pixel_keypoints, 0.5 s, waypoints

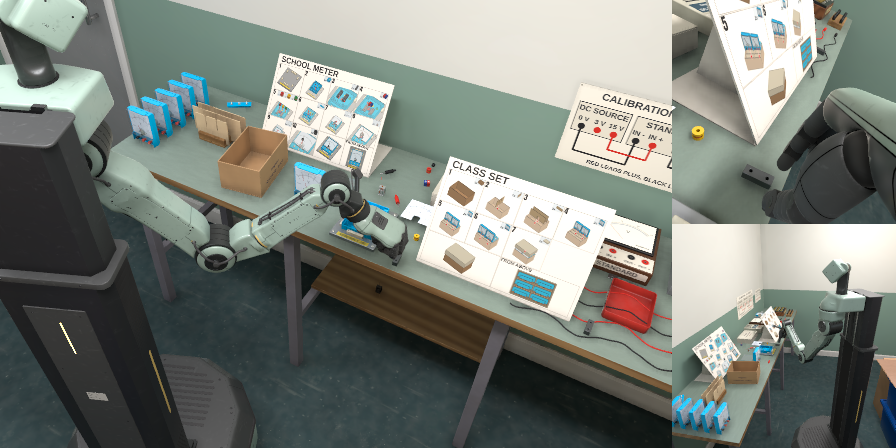R 141 59 1518, 9 54 84, 91 29 -29, 13, tips 19 33 149, 20 79 150, 8 53 90, -13 49 80. Base. Camera 1947, 2 -73 -68

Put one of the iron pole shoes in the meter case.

R560513530555545527564549528t500500500i500500500m500500500r500500500
